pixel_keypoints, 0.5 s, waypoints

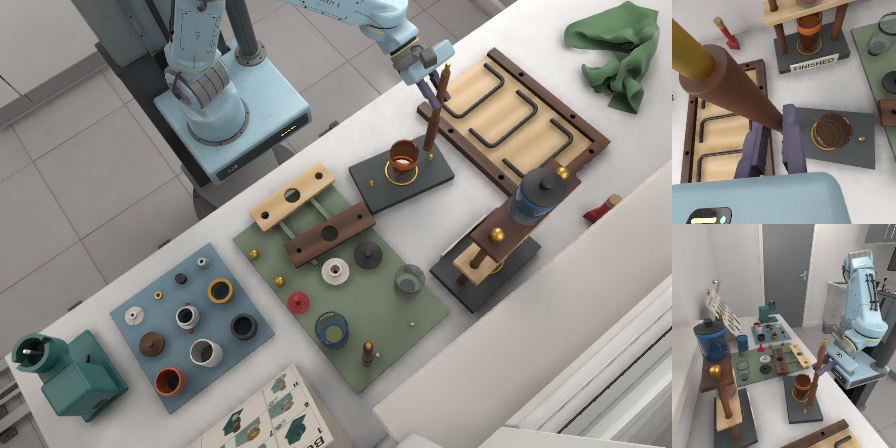R 195 -238 952, 57 79 24, -77 61 -19, 15. Base. Camera 1055, -5 -35 -93

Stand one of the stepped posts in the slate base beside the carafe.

R571249506607324505599333508
